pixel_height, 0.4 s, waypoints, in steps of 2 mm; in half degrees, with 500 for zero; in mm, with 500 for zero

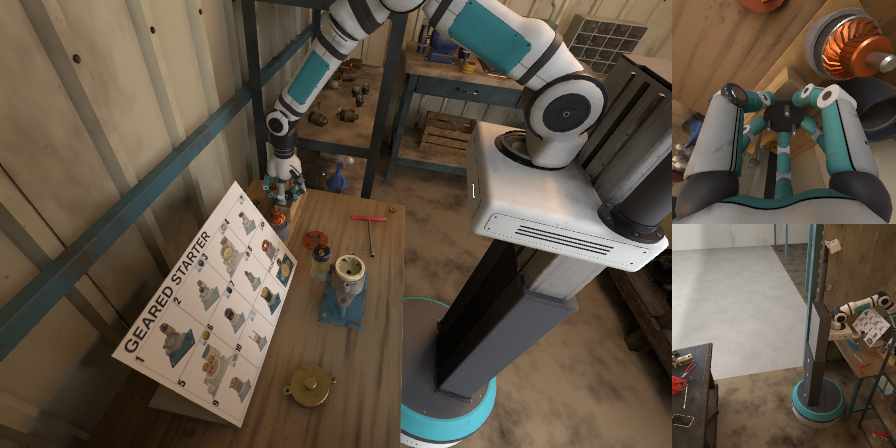R -107 625 760, 0 100 1, -93 0 36, 44, tips 0 -30 146, 28 -9 146, 18 24 147, -18 24 146, -29 -10 146. Camera 1498, 6 70 72, 100 -8 0

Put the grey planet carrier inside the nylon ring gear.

R284182460500502501485t500517492i479507489m485481488r515481488l522508489
